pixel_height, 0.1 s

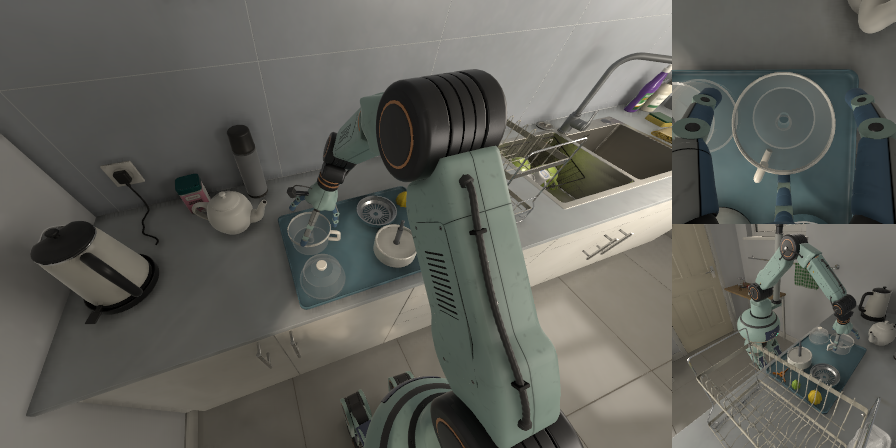R -76 585 481, -36 92 -13, 15 20 97, 142, tips 0 -83 146, 71 41 147, -71 41 146. Base. Camera 675, 0 77 63, 100 0 0

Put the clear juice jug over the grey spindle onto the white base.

R309227070500500500500t500500500i501500500m499500500 B500500500
